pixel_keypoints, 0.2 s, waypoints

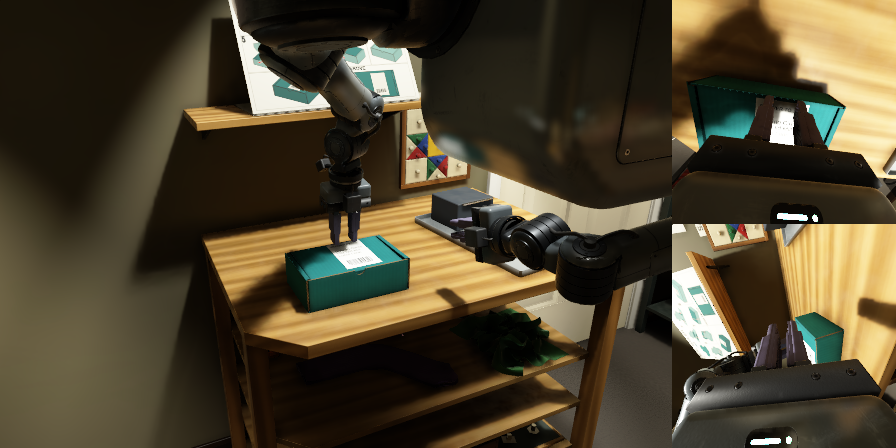R 234 9 942, -35 -8 93, 12 98 13, 13. L 17 25 1067, -2 88 48, 93 -16 33, 30. Base. Camera 1308, -3 -93 -37

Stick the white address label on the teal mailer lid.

R663514500620477497623533503 L503416481521489489482499476
